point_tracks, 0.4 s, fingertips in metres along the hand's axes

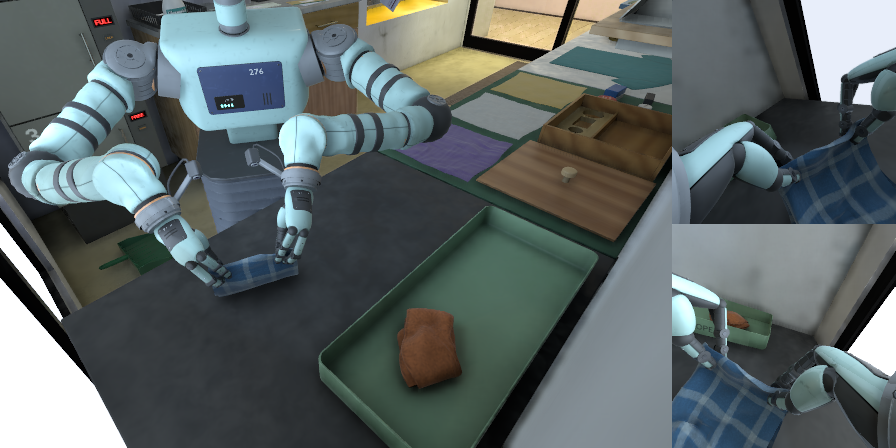R -177 78 595, 45 62 64, 39 51 -77, 0, tips 13 30 105, 18 42 105, 4 42 105. L -90 53 623, -36 85 39, -38 -52 77, 0, tips 12 -29 105, 17 -41 105, 4 -41 105. Base. Camera 1310, -1 -76 -65
0: (165.2, 226.0, 0.518)
1: (220.9, 269.1, 0.602)
2: (222.9, 276.9, 0.587)
3 thumb: (0.013, 0.030, 0.105)
4 index: (0.018, 0.042, 0.105)
5 middle: (0.004, 0.042, 0.105)
10: (304.0, 191.2, 0.576)
11: (278.5, 252.0, 0.630)
12: (281.8, 259.1, 0.615)
13 thumb: (0.012, -0.029, 0.105)
14 index: (0.017, -0.041, 0.105)
15 middle: (0.004, -0.041, 0.105)
base: (0.000, 0.000, 0.000)

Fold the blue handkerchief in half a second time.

0: (176.1, 268.6, 0.510)
1: (231.9, 310.7, 0.587)
2: (234.0, 319.2, 0.571)
3 thumb: (0.014, 0.042, 0.101)
4 index: (0.016, 0.034, 0.102)
5 middle: (0.004, 0.040, 0.104)
10: (316.2, 228.7, 0.568)
11: (291.1, 291.2, 0.615)
12: (294.7, 298.6, 0.599)
13 thumb: (0.014, -0.042, 0.101)
14 index: (0.017, -0.033, 0.102)
15 middle: (0.004, -0.038, 0.103)
